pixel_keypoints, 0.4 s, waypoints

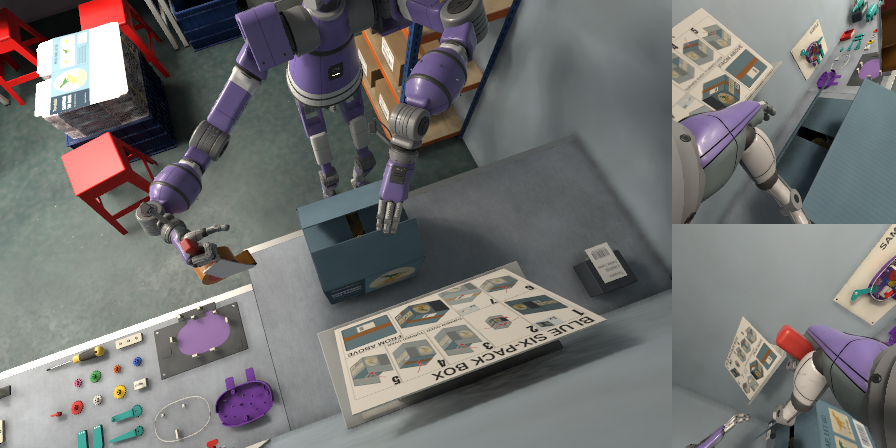R -268 52 899, 98 -15 -12, 11 95 -29, 25, tips 4 1 122, 21 41 65, 6 40 65, -10 31 64. L 133 -57 965, 7 38 92, 24 -90 35, 96, tips 15 36 106, 21 -130 107, 4 -130 108, -12 -131 104. Base. Camera 2097, -8 -34 -94

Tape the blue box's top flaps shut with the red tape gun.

R354551513389525464389558463t500500500i500503498m500502499r499501499 L553440524555441520546501525t500500500i500500500m500500500r500500500 B500500500
